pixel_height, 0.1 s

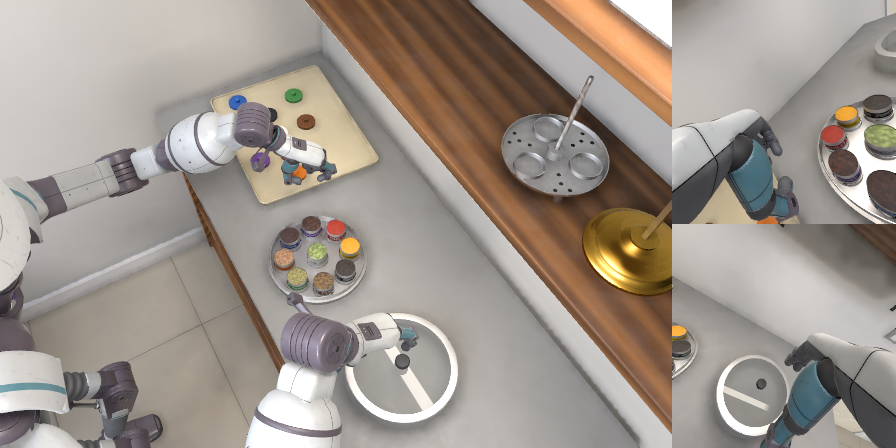R 62 1081 403, 0 100 0, 92 0 40, 119, tips 21 -14 152, 30 130 154, 6 130 155. L -74 1240 938, 5 100 2, -99 5 -13, 23, tips 24 -27 133, 25 -87 135, 8 -54 93. Base. Camera 1353, 0 84 54, 100 0 0

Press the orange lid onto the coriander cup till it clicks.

R369351271500500500500 L302167095500487499499t500499500i500502500m500500500 B500500500
